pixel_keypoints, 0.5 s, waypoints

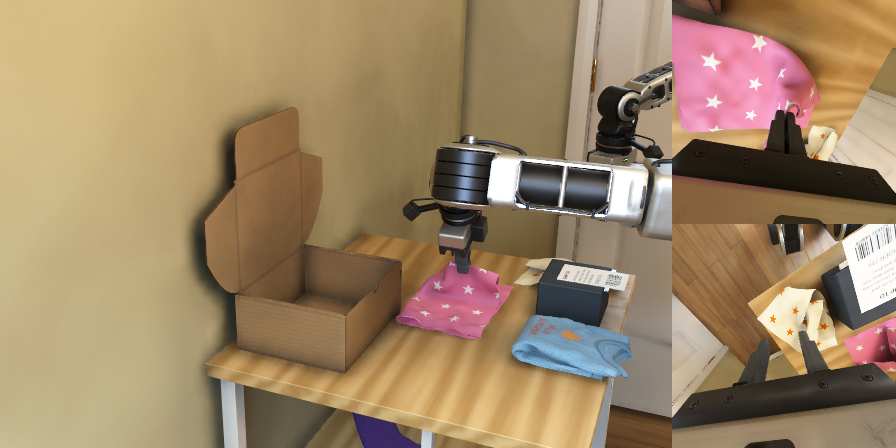R 522 -25 1557, 0 94 34, -67 25 -70, 41. L 235 75 1480, 16 75 64, 38 -65 66, 2. Base. Camera 652, 0 -94 -34

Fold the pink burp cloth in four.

R775389500 L631480538633559525629566526 B500500500
